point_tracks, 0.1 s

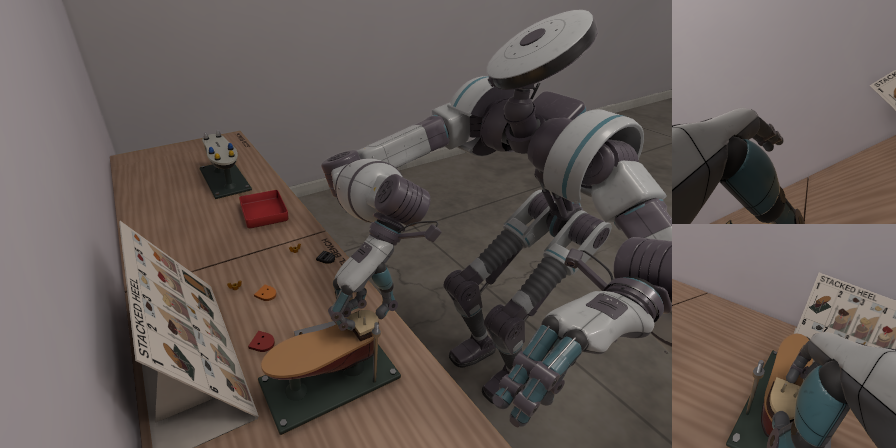R 59 194 832, 12 93 35, -90 25 -35, 29, tips 23 24 136, 24 92 138, 9 55 86. L 246 217 526, -47 87 13, 65 24 72, 119, tips 21 14 152, 30 -130 154, 6 -130 154. Base. Camera 761, -3 -83 -56
0: (358.5, 266.9, 0.791)
1: (375.3, 316.7, 0.841)
2: (353.5, 324.8, 0.824)
3: (0.023, 0.024, 0.136)
4: (0.024, 0.092, 0.138)
5: (0.009, 0.055, 0.086)
10: (583.1, 315.4, 0.510)
11: (545.8, 392.6, 0.576)
12: (511.2, 398.9, 0.476)
13: (0.021, 0.014, 0.152)
14: (0.030, -0.130, 0.154)
15: (0.006, -0.130, 0.154)
base: (0.000, 0.000, 0.000)

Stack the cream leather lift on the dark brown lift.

0: (358.5, 269.1, 0.794)
1: (374.7, 318.8, 0.844)
2: (354.1, 326.5, 0.827)
3: (0.024, 0.026, 0.135)
4: (0.024, 0.090, 0.137)
10: (583.0, 315.6, 0.510)
11: (545.7, 392.8, 0.577)
12: (511.1, 399.1, 0.476)
13: (0.021, 0.013, 0.152)
